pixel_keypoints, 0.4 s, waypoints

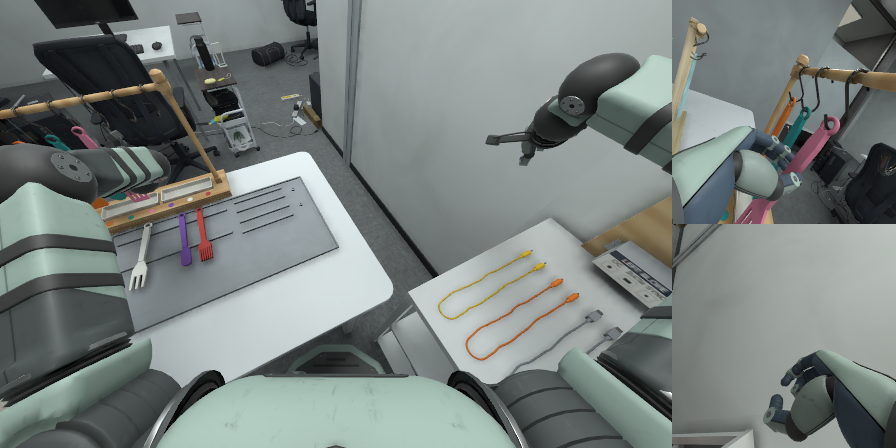R 447 -159 533, 32 52 79, 46 -82 36, 7, tips 15 25 90, 15 53 92, 6 36 62, -8 34 56. L -619 -173 594, -49 -57 66, 87 -41 29, 11, tips 13 -28 104, 20 -51 105, 5 -52 105, -8 -36 47. Base. Head 0 55. Camera 618, 0 -57 -82

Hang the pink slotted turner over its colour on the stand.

R707330500685407498686391502t500500500i500501500m500501499r500500500 L267438549275398519267402525t501491497i499506498m500505498r500501501 B500500500
